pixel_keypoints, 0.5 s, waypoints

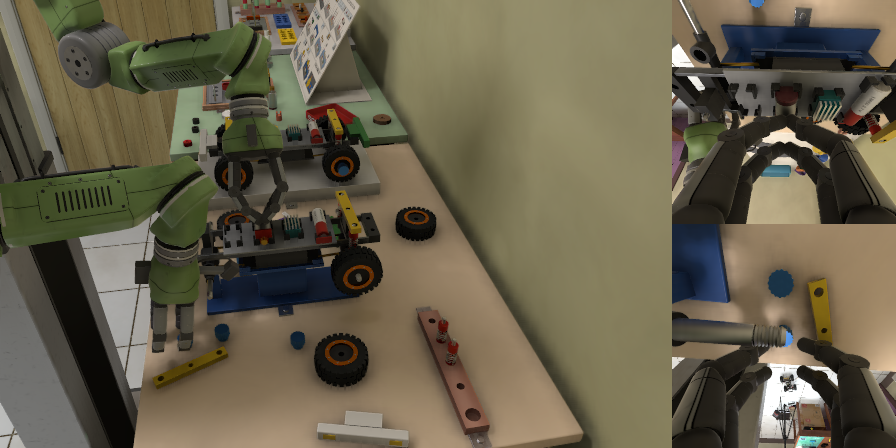R -255 167 857, -21 83 52, 29 56 -78, 30, tips 19 -23 146, 18 23 147, -18 23 147, -18 -23 147. L -118 -14 874, 11 99 2, 98 -11 14, 0, tips 18 8 147, 18 -4 144, -18 -5 147, -18 7 147. Base. Camera 670, 0 -81 -58

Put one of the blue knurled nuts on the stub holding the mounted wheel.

R343577509337656501339678517t500507500i500493500m500492500r500507500 L417380508431492508418495508t500494497i500507499m500510495r500490495 B500500500
